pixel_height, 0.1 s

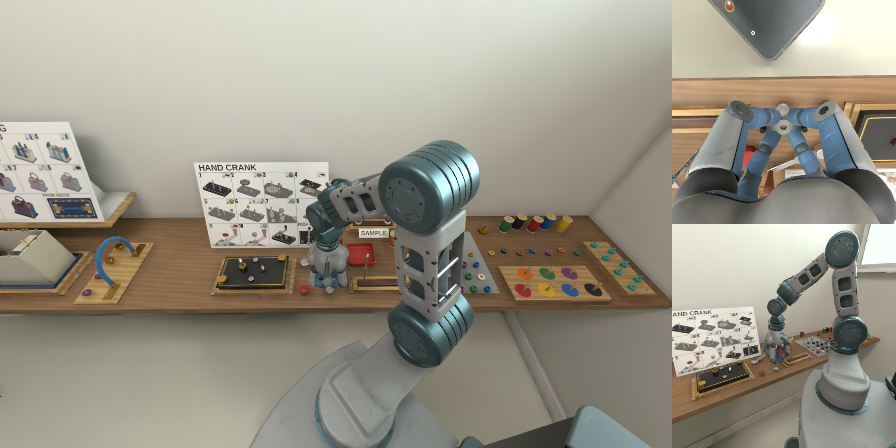R -21 667 441, 0 100 0, -70 0 71, 19, tips 0 -19 156, 19 0 157, 0 19 157, -20 0 156. Base. Head -43 45. Camera 742, 0 71 71, 100 0 0

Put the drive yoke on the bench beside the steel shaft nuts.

R328279074500498500485t500512494i479500489m500478488r519500490 B500500500
